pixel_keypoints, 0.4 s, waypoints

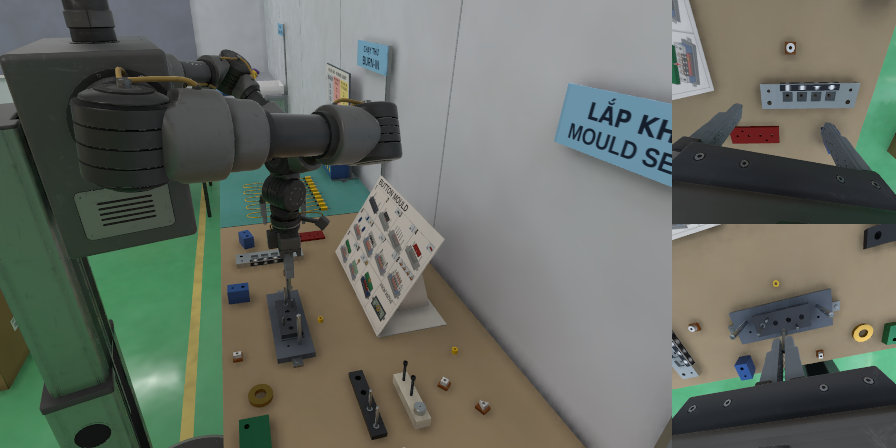R -113 115 984, 0 89 46, 25 44 -86, 5. L -163 -13 1291, 1 89 46, -100 1 0, 110. Base. Camera 728, 0 -89 -46

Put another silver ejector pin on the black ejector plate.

R446528544448586538449593545 L445440499427493500468492499
